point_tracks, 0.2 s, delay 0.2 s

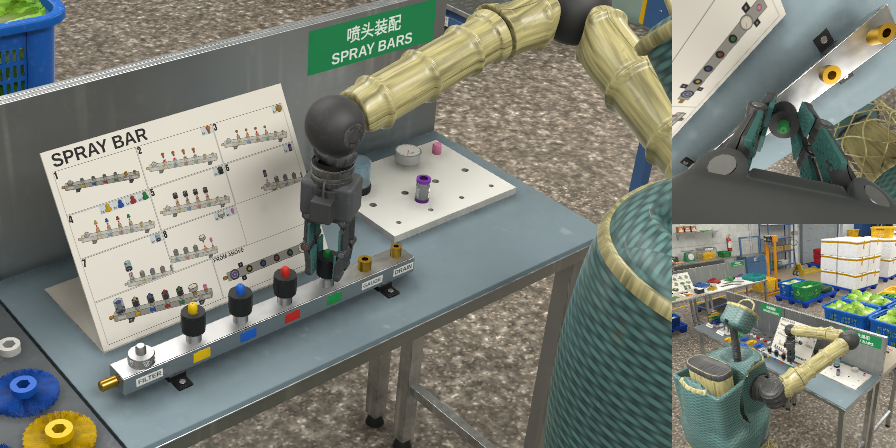R -12 55 1707, -5 84 54, 94 21 -25, 31. Base. Camera 1050, 4 -84 -54
0: (330.4, 191.5, 1.643)
1: (311.3, 255.3, 1.714)
2: (342.6, 262.7, 1.701)
base: (0.000, 0.000, 0.000)

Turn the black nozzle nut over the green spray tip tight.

0: (330.9, 190.6, 1.642)
1: (308.2, 253.4, 1.714)
2: (345.8, 262.4, 1.699)
